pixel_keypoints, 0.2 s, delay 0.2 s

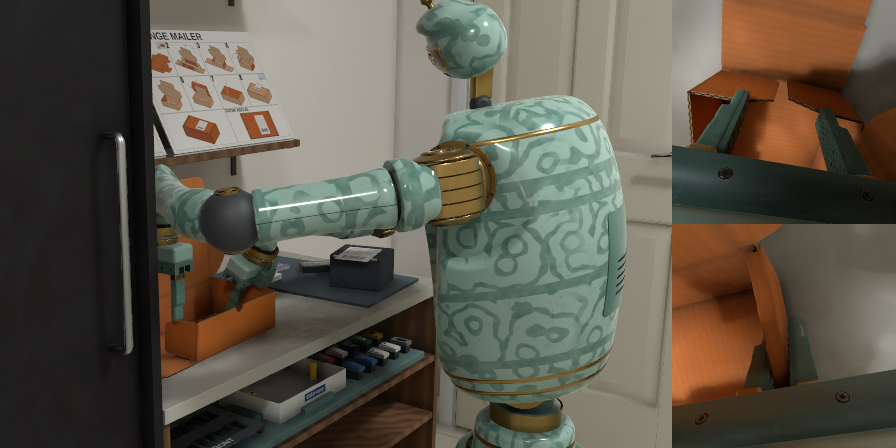R -201 163 1714, -40 82 41, 52 -17 84, 10. L -303 150 1501, -1 98 18, -84 -11 53, 62. Base. Camera 544, 1 -98 -21

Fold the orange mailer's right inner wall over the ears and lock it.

R419564502394637504401632501 L323534501308628502344640500 B500500500
